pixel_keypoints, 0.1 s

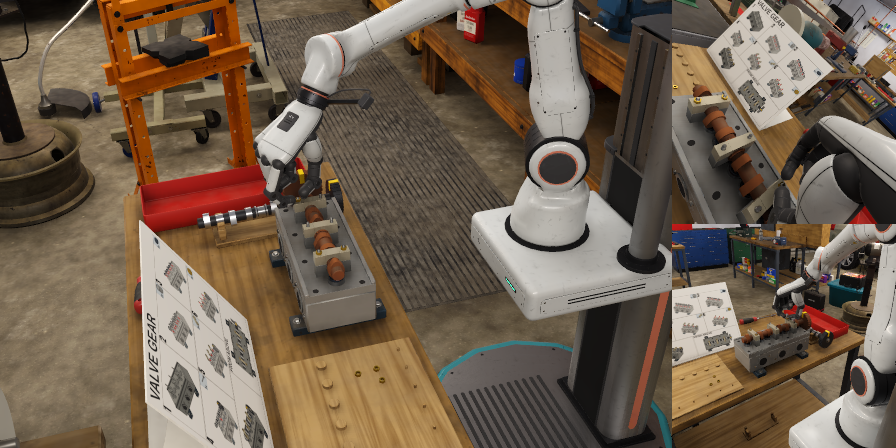R -79 -45 1514, 7 83 56, -76 41 -51, 3, tips 24 49 155, 26 83 156, 9 62 93, -14 60 82, -31 58 75. Base. Camera 958, -5 -83 -56

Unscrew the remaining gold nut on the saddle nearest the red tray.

R455385499464462498456465502t500501500i500500500m500500508r500498507l501498507 B500500500
